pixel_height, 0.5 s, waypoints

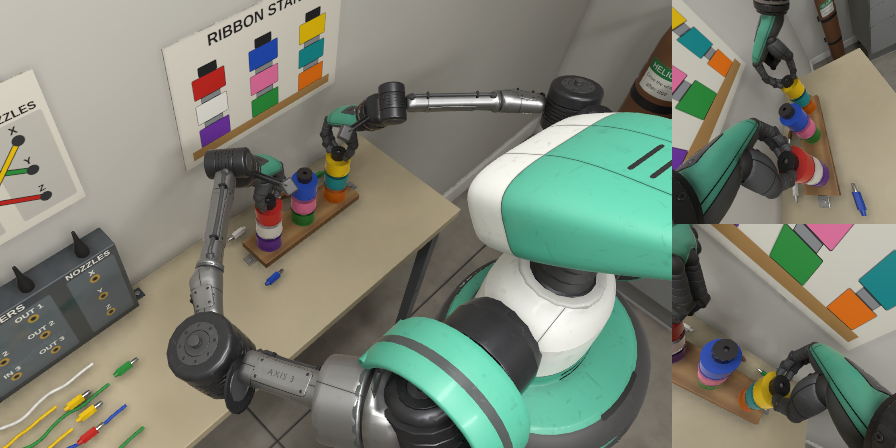R 68 918 890, 0 100 -1, -70 0 72, 25, tips 14 27 124, 24 67 125, 6 67 124, -10 42 57, -22 42 51. L -74 919 748, -1 100 -2, -39 -2 -92, 25, tips 15 -27 124, 23 -67 125, 6 -67 125, -10 -41 57, -22 -41 51. Base. Camera 1081, 5 80 60, 100 -7 0

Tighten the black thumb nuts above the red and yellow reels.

R338150164501561499485t504510498i499492498m500495498r499501499l500500500 L267198164501560498485t500485496i500507499m500508497r499498499l500500500 B500500500
